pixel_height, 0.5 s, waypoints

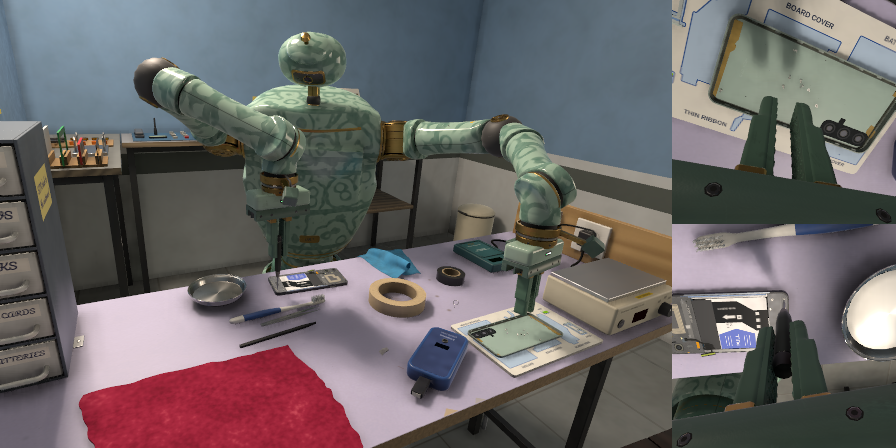R -97 323 726, -1 100 -1, -83 -1 -56, 11. L 354 366 629, 2 100 -7, -80 -2 -59, 12. Base. Camera 419, 2 34 94, 100 -5 0

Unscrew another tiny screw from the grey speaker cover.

R277245105500538500489 L524305053 B500500500
